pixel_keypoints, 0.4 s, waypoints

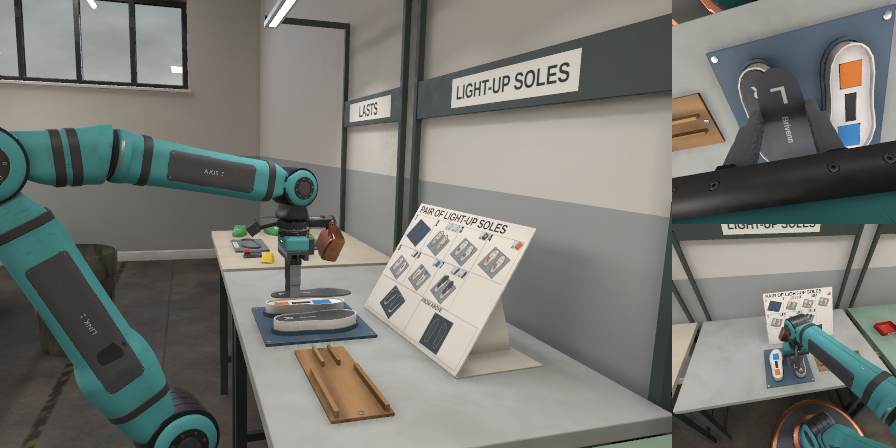R -96 142 1119, -2 99 13, -28 -14 95, 45. Camera 398, 2 -99 -15

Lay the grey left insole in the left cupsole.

R452515570454595575450585566
